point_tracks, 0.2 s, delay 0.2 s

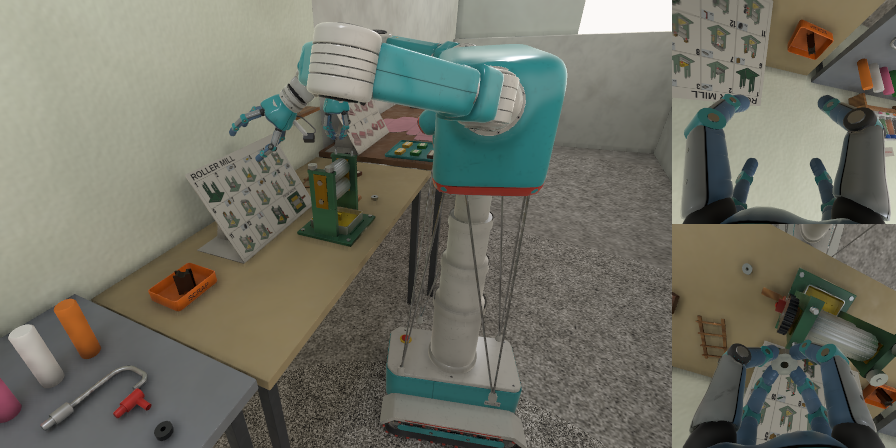R 6 -289 1182, 6 86 50, -77 36 -53, 21, tips 0 -17 122, 17 0 121, 0 17 122, -17 0 122. L -198 -199 858, -73 55 40, 40 82 -40, 96, tips 0 55 123, 55 0 123, 0 -55 123, -55 0 123. Base. Camera 619, -6 -87 -49
0: (334.7, 95.9, 1.122)
1: (341.5, 132.9, 1.193)
2: (331.9, 135.7, 1.171)
3: (0.000, -0.017, 0.122)
4: (0.017, 0.000, 0.121)
5: (0.000, 0.017, 0.122)
6: (-0.017, 0.000, 0.122)
10: (285.9, 104.0, 0.811)
11: (259.2, 157.1, 0.835)
12: (244.1, 121.2, 0.882)
13: (0.000, 0.055, 0.123)
14: (0.055, 0.000, 0.123)
15: (0.000, -0.055, 0.123)
16: (-0.055, 0.000, 0.123)
base: (0.000, 0.000, 0.000)

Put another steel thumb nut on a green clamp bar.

0: (332.1, 97.8, 1.110)
1: (337.1, 135.5, 1.177)
2: (331.3, 137.4, 1.162)
3: (0.000, -0.005, 0.116)
4: (0.002, 0.000, 0.113)
5: (0.000, 0.001, 0.113)
6: (0.000, 0.000, 0.112)
10: (286.0, 104.1, 0.811)
11: (259.3, 157.2, 0.835)
12: (244.2, 121.2, 0.882)
16: (-0.056, 0.000, 0.123)
base: (0.000, 0.000, -0.001)
